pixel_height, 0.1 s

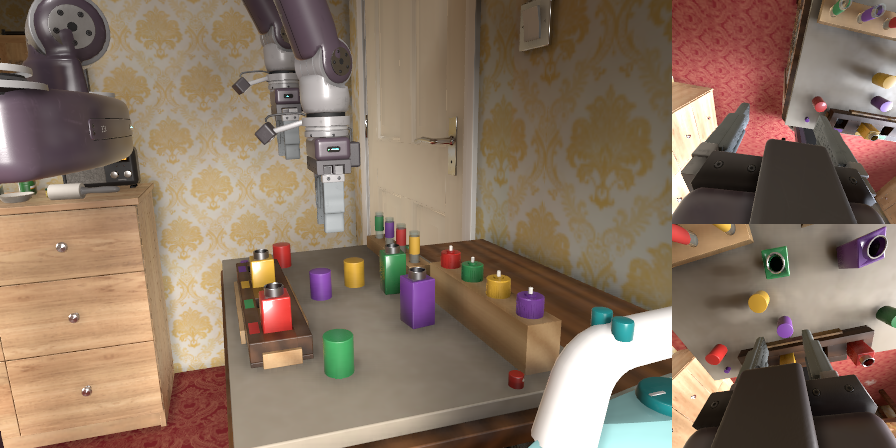R -15 150 700, 0 100 0, 20 0 -98, 50. L -100 65 985, 1 100 0, 24 0 -97, 94. Base. Camera 291, -1 22 98, 100 4 0

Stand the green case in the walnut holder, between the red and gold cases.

R362218139500503499500 L287150227 B500500500
